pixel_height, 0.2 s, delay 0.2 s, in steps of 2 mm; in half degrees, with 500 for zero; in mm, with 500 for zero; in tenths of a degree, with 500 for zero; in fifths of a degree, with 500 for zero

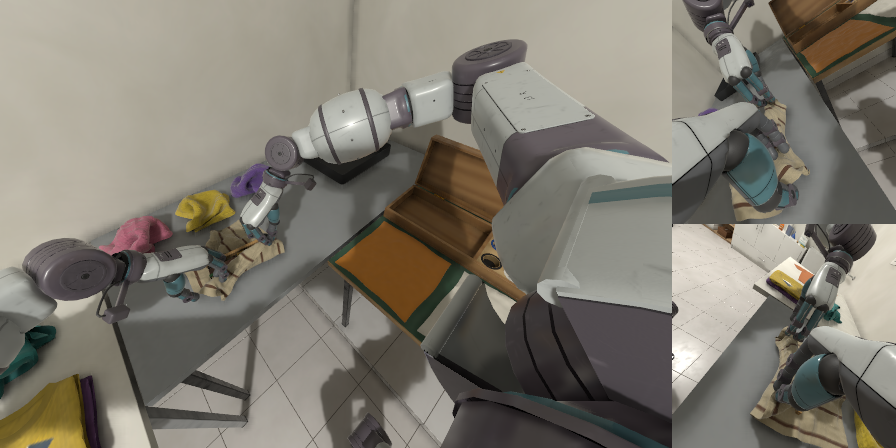R -199 519 413, 0 100 1, -75 0 -66, 0, tips 22 53 153, 31 65 155, 4 61 155. L -329 529 266, -1 100 1, -60 0 -80, 51, tips 20 -22 153, 31 -93 155, 6 -93 154. Base. Head -45 48. Camera 1408, 0 74 67, 100 0 0

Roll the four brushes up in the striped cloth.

R268236445500500500501t502524490i497484493m502491495 L213288430499497499501t501500500i499500500m500500500 B500500500
